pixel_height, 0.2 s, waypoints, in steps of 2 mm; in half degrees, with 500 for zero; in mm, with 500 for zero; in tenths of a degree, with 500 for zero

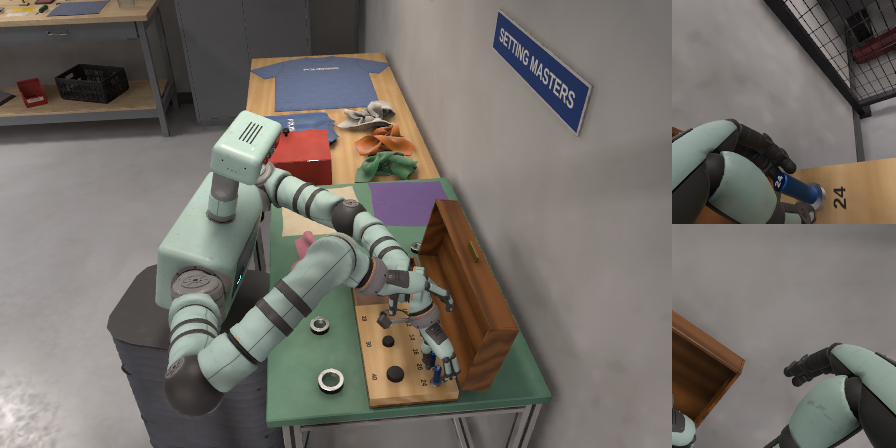R 134 683 661, 32 94 10, 94 -31 -10, 81, tips 13 -10 103, 18 89 104, 3 90 105. L 195 928 712, 1 100 -2, -69 3 73, 28, tips 13 -19 105, 18 -60 105, 3 -59 105. Base. Camera 1847, -1 60 80, 100 2 0

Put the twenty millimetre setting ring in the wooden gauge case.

R419306582t500500500i500500500m500500500 L437362474500500499501t500499499i500500500m500500500 B500500500
